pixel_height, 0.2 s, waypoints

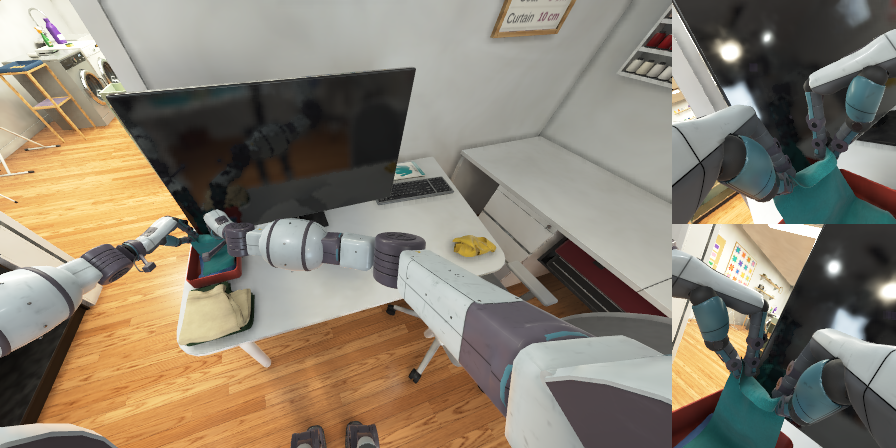R -446 645 537, -43 86 29, -51 -49 71, 0, tips 19 50 154, 31 66 156, 6 58 152. L -530 640 520, 22 85 47, -9 50 -86, 0, tips 19 -48 154, 30 -61 154, 6 -64 155. Base. Head -5 48. Camera 1073, 0 74 67, 100 0 0

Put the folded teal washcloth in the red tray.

R218233411504500501500t507537483i497471487m500492496 L194236413504499502501t508461482i498523489m501513493 B500500500
